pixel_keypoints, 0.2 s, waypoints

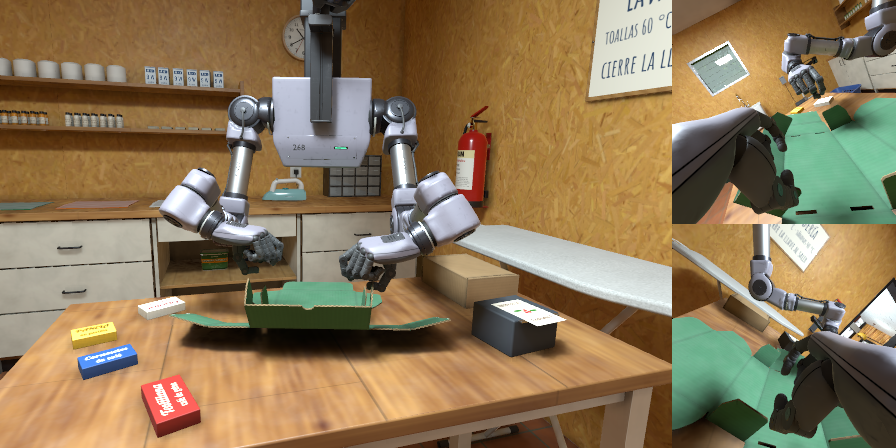R -154 102 906, 39 91 16, 92 -38 -6, 14, tips 16 26 109, 23 66 109, 5 43 73, -11 40 65, -27 37 59. L 43 121 796, -41 88 24, 91 37 20, 14, tips 16 -26 109, 23 -66 109, 5 -43 73, -11 -40 65, -27 -38 58. Base. Camera 380, 2 -98 -17

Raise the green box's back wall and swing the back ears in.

R404489518423564518439552516t500501500i500499500m500500501r500500501l500500501 L553510458529596463510584457t500499500i500500500m500500501r500500501l500500501 B500500500
